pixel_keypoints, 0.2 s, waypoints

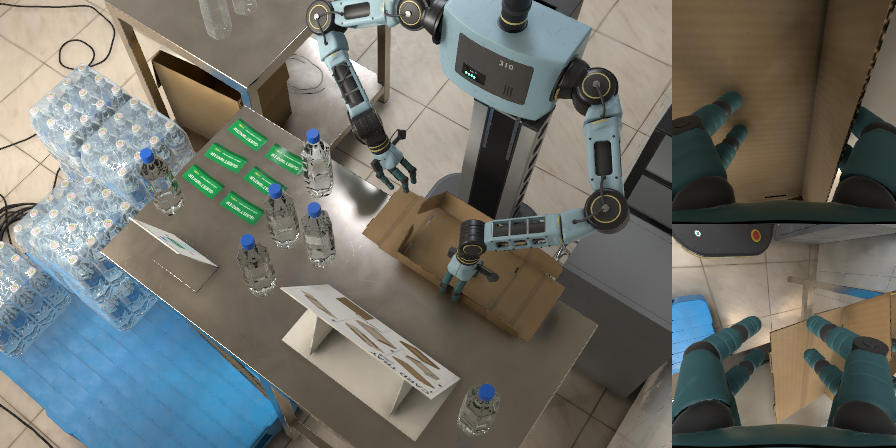R 184 -116 2106, 46 67 58, 65 20 -74, 40, tips 18 -28 131, 19 28 131, -19 28 131, -19 -28 131. L 322 151 1963, -1 54 84, -62 66 -43, 76, tips 19 46 131, 19 -46 131, -19 -46 131, -19 47 132. Base. Camera 1840, -5 -47 -88

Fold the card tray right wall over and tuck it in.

R548399507560443505572447508i500500500m500499500r500500500 L629551506610607503631567506t500500500i500496501m500500501r500499500 B500500500
